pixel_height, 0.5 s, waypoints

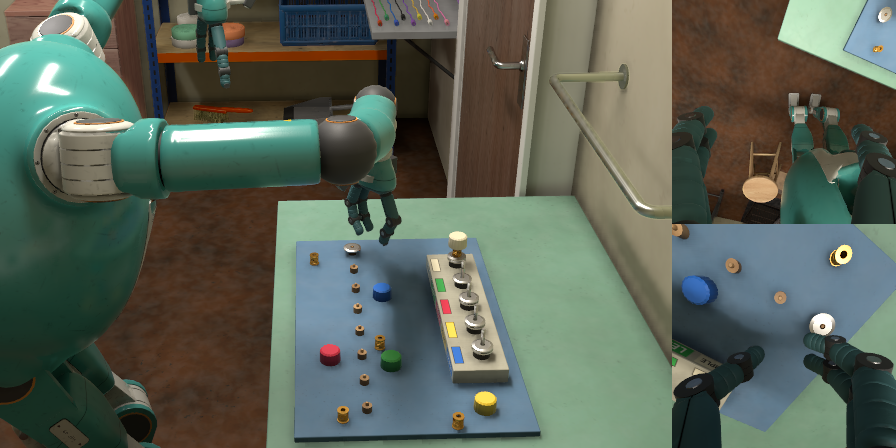R 64 803 1416, 1 100 -1, -61 1 79, 37, tips 0 -27 146, 12 26 147, -12 27 147. L -224 568 1618, 0 100 0, 33 0 -94, 126, tips 0 75 145, 12 -74 147, -12 -74 147. Base. Camera 880, 0 49 87, 100 0 0

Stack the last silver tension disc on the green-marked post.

R352235050500506500499t500500500i500500501m500499500 L215065313
